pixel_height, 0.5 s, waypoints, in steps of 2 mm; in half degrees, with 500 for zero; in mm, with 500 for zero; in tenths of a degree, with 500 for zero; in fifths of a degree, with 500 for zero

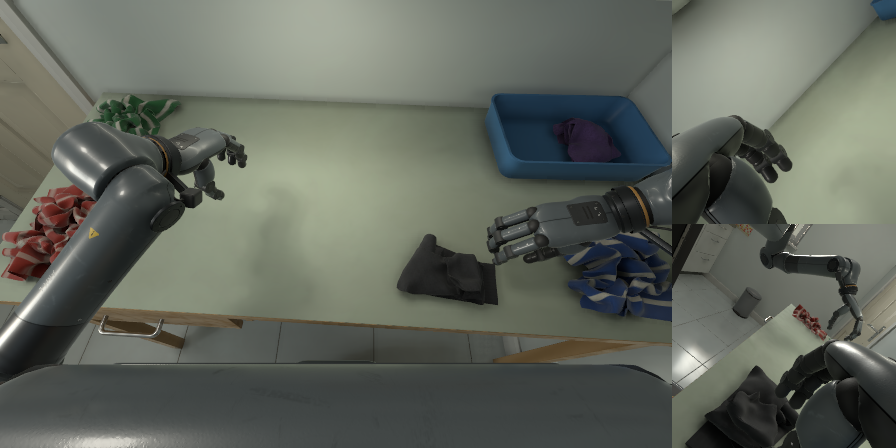R 298 465 206, -26 97 1, -97 -26 -1, 48, tips 17 14 123, 26 79 125, 6 79 125, -15 79 121. L -198 438 351, 6 99 15, -34 16 -93, 54, tips 17 -11 123, 27 -82 125, 6 -82 124, -16 -82 121. Base. Head 0 60. Camera 1370, 0 87 50, 100 0 0

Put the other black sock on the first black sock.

R483274428500508488514t500492500i501507500m500507500r499508500 L226175466500500500499t500500500i500500500m500501500r500500500 B500500500 E500500
